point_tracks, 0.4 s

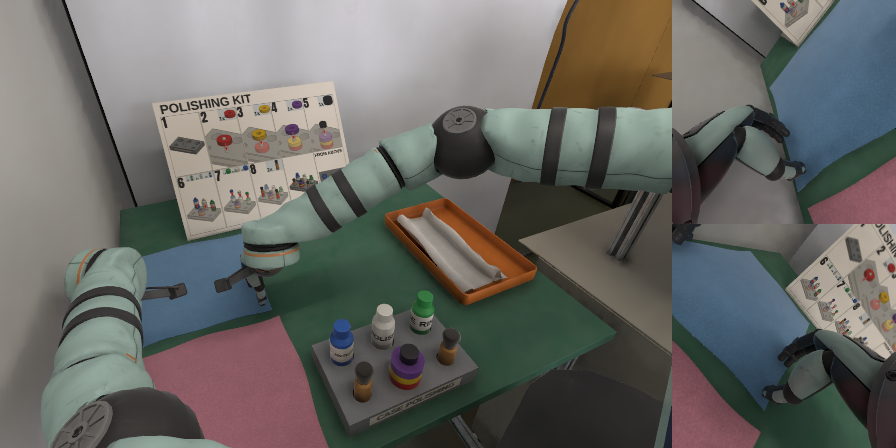R -145 121 708, 0 82 58, -44 -52 73, 40, tips 12 13 104, 18 65 106, 3 66 105. L -338 166 644, -9 84 53, 54 49 -68, 40, tips 13 -13 104, 18 -66 105, 3 -66 105. Base. Camera 532, 0 -82 -58
0: (247.5, 237.2, 0.639)
1: (260.7, 300.2, 0.687)
2: (251.3, 279.1, 0.730)
3: (0.012, 0.013, 0.104)
4: (0.018, 0.065, 0.106)
5: (0.003, 0.066, 0.105)
10: (116.4, 266.1, 0.580)
11: (135.0, 334.9, 0.624)
12: (128.4, 310.8, 0.665)
13: (0.013, -0.013, 0.104)
14: (0.018, -0.066, 0.105)
15: (0.003, -0.066, 0.105)
base: (0.000, 0.000, 0.000)

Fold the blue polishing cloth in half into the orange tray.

0: (246.9, 237.1, 0.639)
1: (260.2, 300.2, 0.686)
2: (250.8, 279.0, 0.730)
3: (0.013, 0.013, 0.104)
4: (0.018, 0.066, 0.106)
10: (115.5, 266.8, 0.578)
11: (134.3, 335.9, 0.622)
12: (127.7, 311.5, 0.663)
